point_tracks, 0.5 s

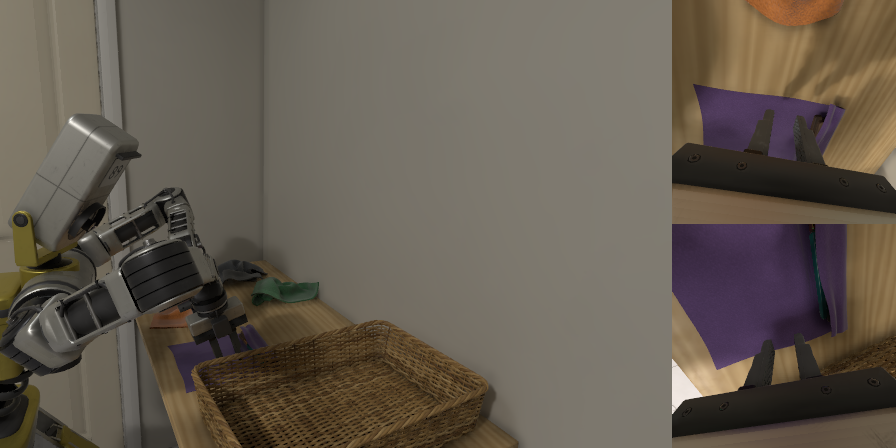R -226 286 959, 21 92 34, 85 -34 40, 27. L -311 252 1111, 21 92 34, 85 -34 40, 27. Base. Camera 532, 4 -98 -21
0: (212.4, 308.8, 0.918)
1: (218.9, 361.7, 0.949)
2: (239.5, 351.6, 0.968)
10: (194.3, 282.1, 1.071)
11: (218.6, 320.4, 1.120)
12: (200.5, 328.5, 1.102)
base: (0.000, 0.000, 0.000)

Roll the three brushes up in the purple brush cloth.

0: (194.7, 317.1, 0.902)
1: (185.3, 373.7, 0.917)
2: (208.3, 368.4, 0.939)
10: (177.7, 288.9, 1.054)
11: (189.9, 334.2, 1.090)
12: (169.7, 338.0, 1.068)
